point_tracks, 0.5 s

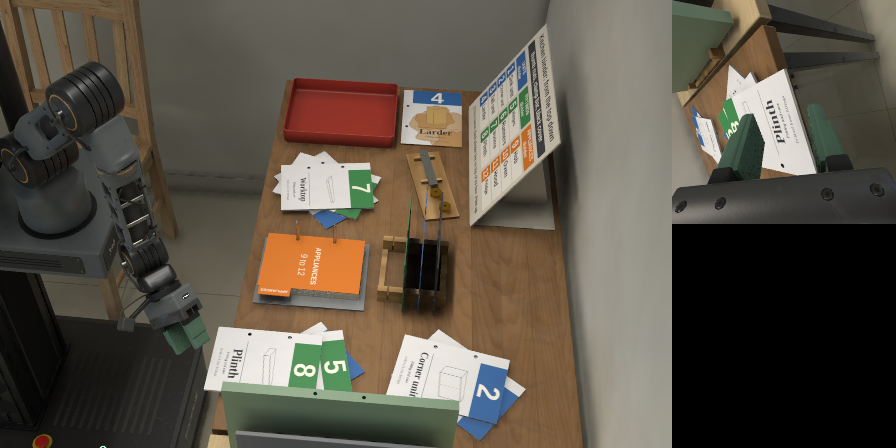R -275 223 1704, 44 89 13, -74 27 62, 43. Base. Camera 1464, 0 -69 -73
0: (160.1, 285.2, 1.688)
1: (200.5, 337.8, 1.685)
2: (179.1, 344.2, 1.724)
base: (0.000, 0.000, 0.000)

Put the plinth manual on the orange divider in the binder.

0: (137.0, 318.0, 1.715)
1: (197.6, 335.3, 1.698)
2: (192.0, 351.5, 1.733)
